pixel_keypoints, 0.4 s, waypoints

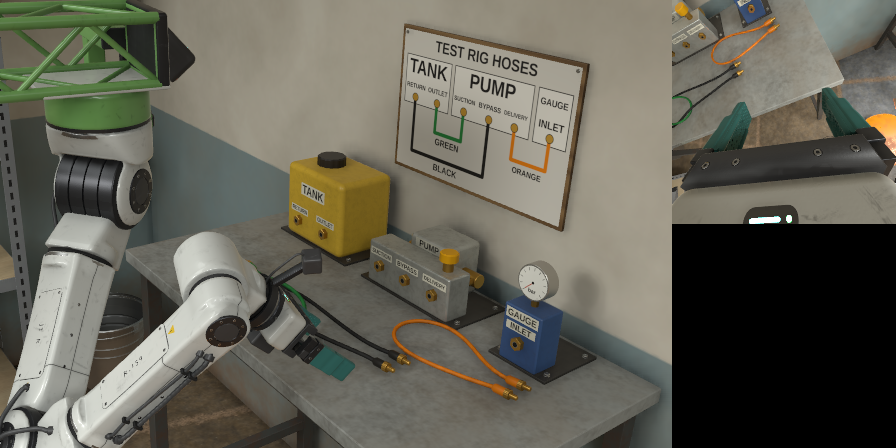R -15 164 1100, 59 48 64, 45 47 -76, 94. Base. Camera 789, 4 -92 -38

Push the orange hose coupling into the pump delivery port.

R430657512 B500500500
